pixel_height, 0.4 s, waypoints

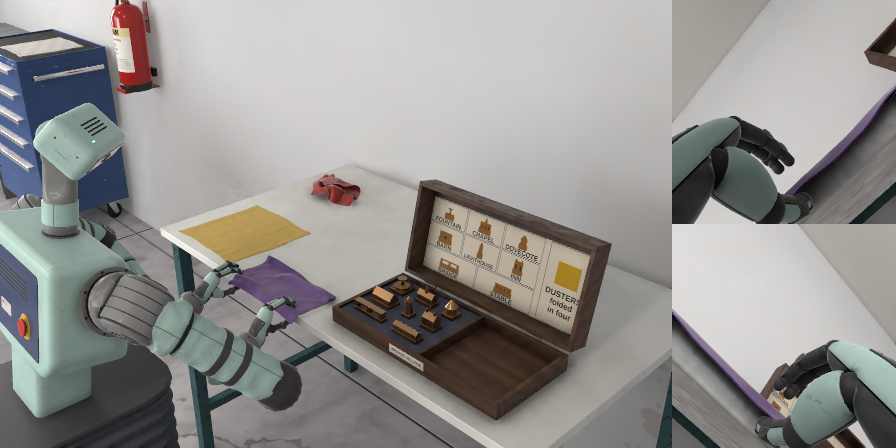R -135 949 1494, 73 26 64, 20 -96 17, 29, tips 13 20 104, 18 61 105, 3 63 105. L -275 949 1657, 73 26 64, -20 97 -17, 30, tips 13 -20 104, 18 -62 105, 4 -64 105. Base. Camera 953, -1 43 90, 100 3 0

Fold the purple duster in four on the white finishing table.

R288313004500500500496t500504499i500496499m500497499 L236279004500500500494t499501501i500502500m500503500
